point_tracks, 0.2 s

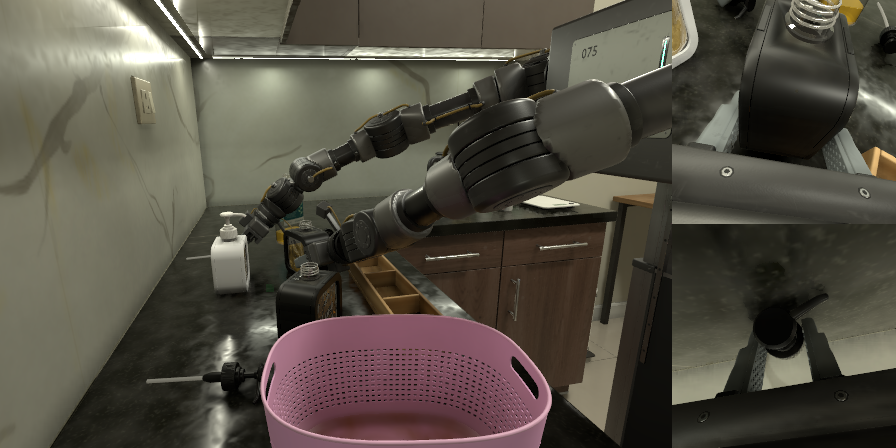R -274 78 998, -68 73 3, 21 23 -95, 33. L -50 79 854, -48 25 84, 83 -16 53, 64. Camera 331, -3 -97 -25
0: (261.6, 219.2, 0.995)
1: (231.0, 249.5, 1.023)
2: (230.0, 255.7, 0.973)
10: (339.2, 247.6, 0.754)
11: (328.4, 254.5, 0.876)
12: (296.3, 262.3, 0.832)

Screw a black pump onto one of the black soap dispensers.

0: (261.4, 217.3, 0.994)
1: (230.5, 249.5, 1.006)
2: (230.1, 251.8, 0.987)
10: (339.2, 247.8, 0.754)
11: (326.6, 255.0, 0.874)
12: (298.3, 262.0, 0.835)
